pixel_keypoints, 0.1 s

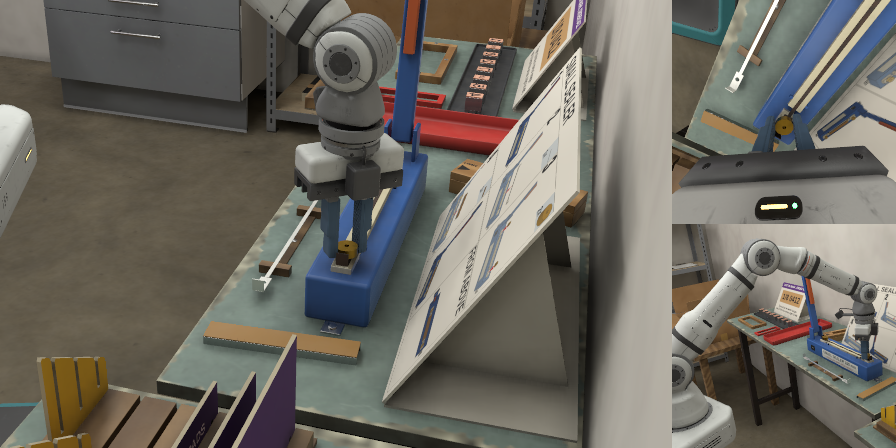R 10 21 1034, -4 88 48, 91 -16 38, 25. Base. Camera 592, 4 -88 -47

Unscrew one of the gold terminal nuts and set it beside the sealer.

R516383501485522512537530490
